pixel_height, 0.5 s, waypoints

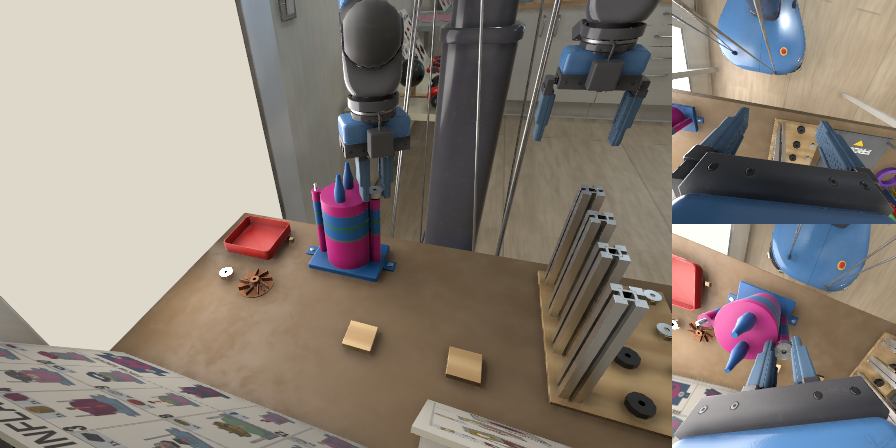R 38 297 480, 0 100 0, 99 0 16, 23. L 360 246 524, 0 100 0, 93 0 -36, 94. Base. Camera 462, -5 60 80, 100 8 0

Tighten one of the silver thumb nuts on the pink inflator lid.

R374189165500619500496 L575132215 B500500500
